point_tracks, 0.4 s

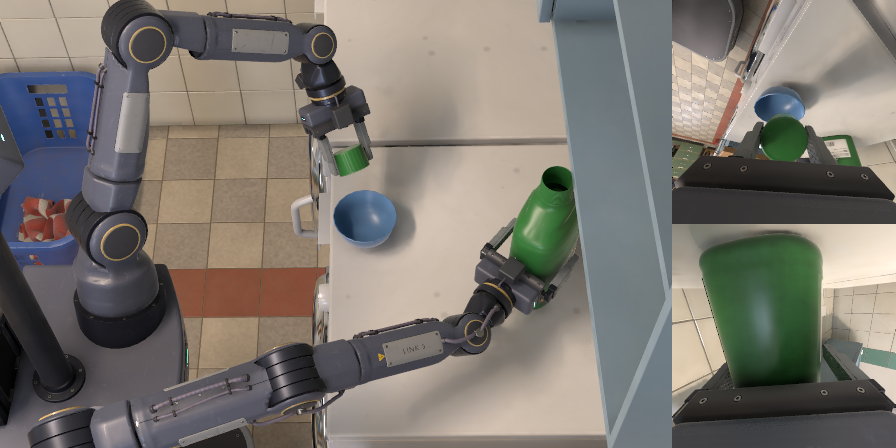R 350 34 1905, 64 -65 41, -77 -51 38, 110. L 26 -113 1985, 30 86 41, 87 -42 24, 57. Camera 1719, -4 -56 -83
0: (500.2, 290.8, 1.855)
1: (573.6, 263.3, 1.880)
2: (509.5, 223.5, 1.929)
10: (328.9, 98.0, 1.936)
11: (368.3, 150.6, 1.994)
12: (330.4, 168.4, 1.975)

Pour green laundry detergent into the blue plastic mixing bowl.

0: (501.2, 289.6, 1.857)
1: (574.6, 262.3, 1.881)
2: (510.7, 222.5, 1.931)
10: (329.2, 98.5, 1.935)
11: (366.2, 152.2, 1.992)
12: (333.1, 167.7, 1.976)
